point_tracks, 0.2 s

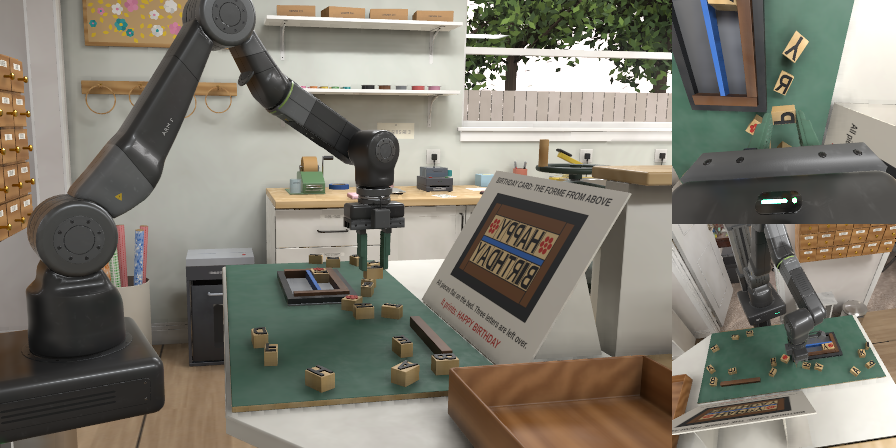R 74 78 1237, 0 99 16, 95 -5 30, 33. Camera 355, 0 -99 -16
0: (373.2, 202.3, 1.218)
1: (359.9, 263.5, 1.229)
2: (385.0, 261.7, 1.245)

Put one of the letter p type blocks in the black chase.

0: (360.5, 197.5, 1.241)
1: (349.3, 257.4, 1.255)
2: (370.6, 256.2, 1.267)
